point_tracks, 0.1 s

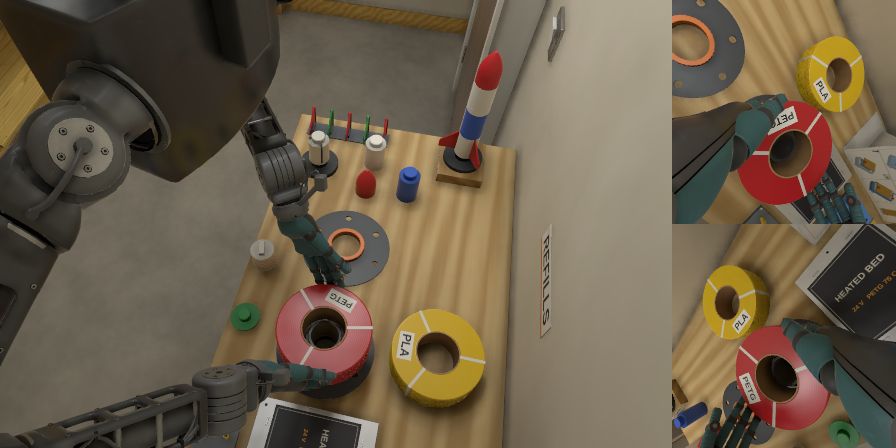R -55 188 880, 25 -63 73, 36 76 54, 31, tips 55 104 75, 26 143 97, 4 156 99, -18 144 98. L -42 117 922, -2 96 -28, -43 -26 -86, 31, tips 55 -104 75, 27 -144 97, 4 -156 99, -17 -145 98. Base. Camera 1026, 0 -54 -84
0: (279.8, 395.3, 0.792)
1: (297.0, 323.6, 0.867)
2: (308.7, 342.9, 0.894)
3: (0.055, 0.104, 0.075)
4: (0.026, 0.143, 0.097)
5: (0.004, 0.156, 0.099)
6: (-0.018, 0.144, 0.098)
10: (313.4, 224.3, 0.956)
11: (304.4, 286.7, 0.900)
12: (317.8, 291.0, 0.944)
13: (0.055, -0.104, 0.075)
14: (0.027, -0.144, 0.097)
15: (0.004, -0.156, 0.099)
16: (-0.017, -0.145, 0.098)
base: (0.000, 0.000, 0.000)

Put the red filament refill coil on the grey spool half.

0: (281.7, 392.7, 0.812)
1: (299.5, 324.9, 0.889)
2: (307.6, 337.9, 0.909)
4: (0.026, 0.139, 0.101)
5: (0.002, 0.125, 0.124)
6: (-0.010, 0.137, 0.105)
10: (313.4, 236.2, 0.969)
11: (304.2, 296.9, 0.910)
12: (313.6, 301.4, 0.940)
14: (0.027, -0.138, 0.103)
15: (0.003, -0.124, 0.124)
16: (-0.013, -0.141, 0.101)
